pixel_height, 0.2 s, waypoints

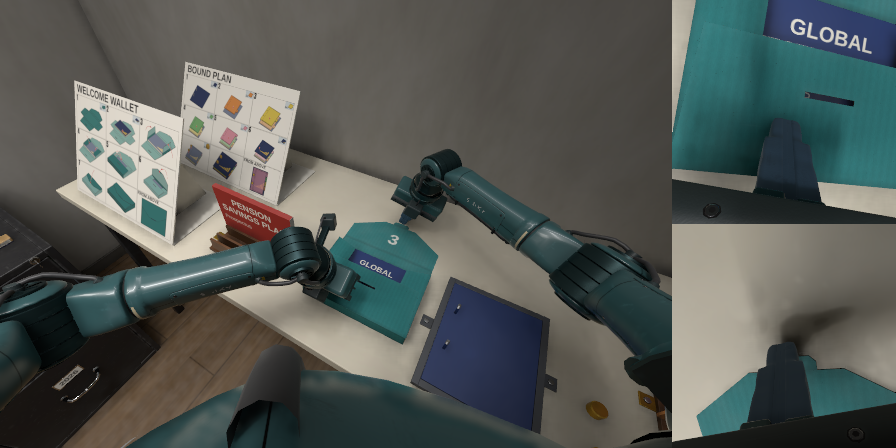R 177 532 537, -13 95 29, 86 25 -44, 0. L 12 510 323, 33 89 31, 84 -12 -53, 0. Base. Head -10 46. Camera 552, 0 72 70, 100 0 0

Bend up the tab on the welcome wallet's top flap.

R404218012484500509500 L340288033498500501501 B500500500
